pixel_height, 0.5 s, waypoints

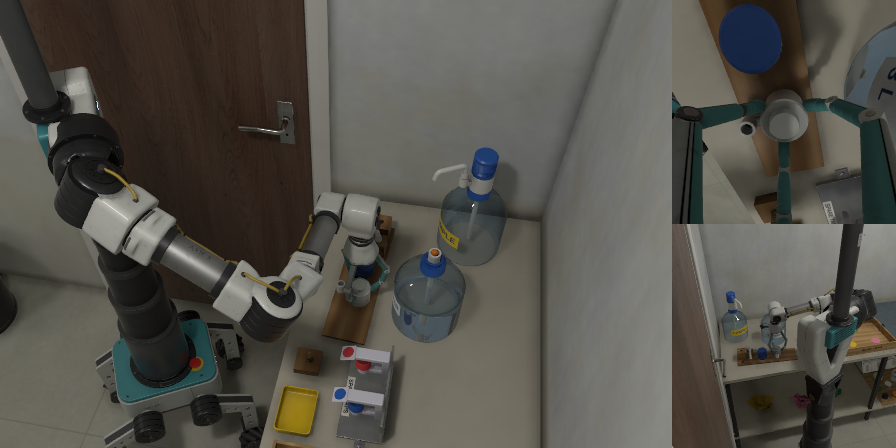R 50 1479 1010, 0 100 0, 53 0 -85, 52, tips 0 -31 199, 28 16 200, -29 17 199. Base. Camera 1531, 0 77 64, 100 1 0

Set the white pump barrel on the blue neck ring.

R361274109500462500485t500516496i478487493m522487493 B500500500
